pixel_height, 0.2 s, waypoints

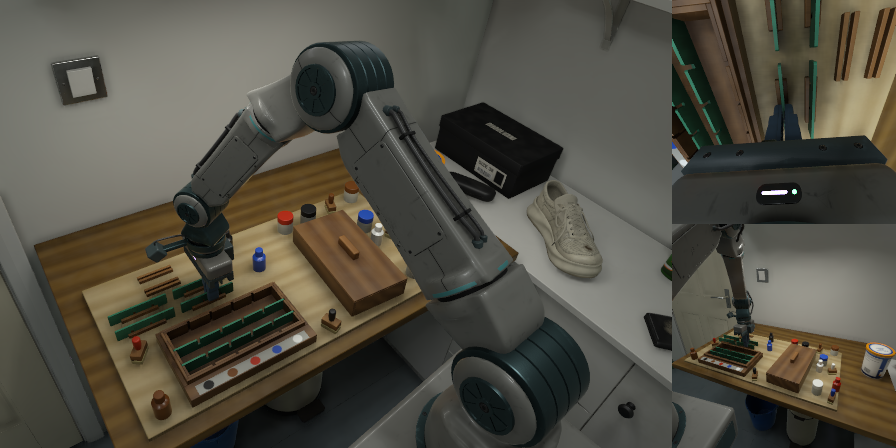R -175 754 653, 0 100 0, -59 0 81, 2. Base. Camera 787, 6 65 76, 100 -9 0

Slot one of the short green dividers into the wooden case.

R209276078500517501498 B500500500
